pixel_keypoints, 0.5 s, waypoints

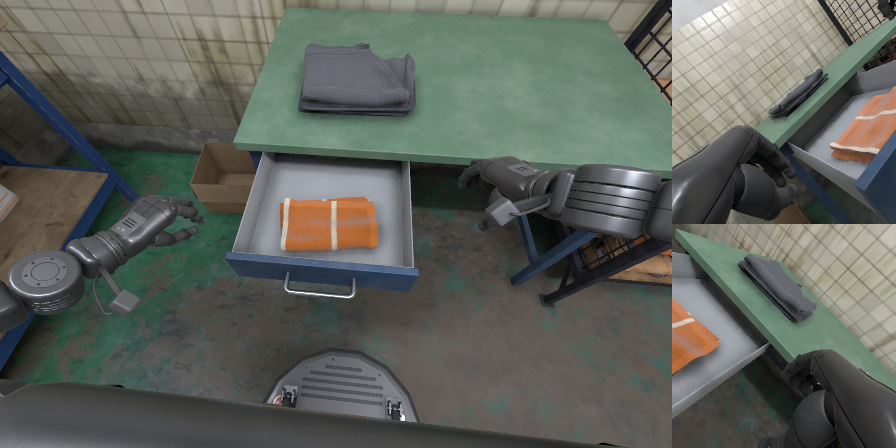R 255 -39 537, -2 40 92, -20 -90 39, 73, tips 15 2 125, 21 90 126, 4 91 125, -12 91 122, -27 92 108. L -275 0 569, 26 5 96, -43 90 7, 5, tips 16 -34 124, 21 -55 126, 4 -53 126, -13 -53 122, -28 -54 110. Base. Head 6 54. Camera 1324, -1 -52 -85

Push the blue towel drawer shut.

R674410501647501501628435501t500500500i500500500m500500500r500500500l500501500 L303533510359528506362516504t500491500i500506500m500503500r500501500l500500500 B500500500
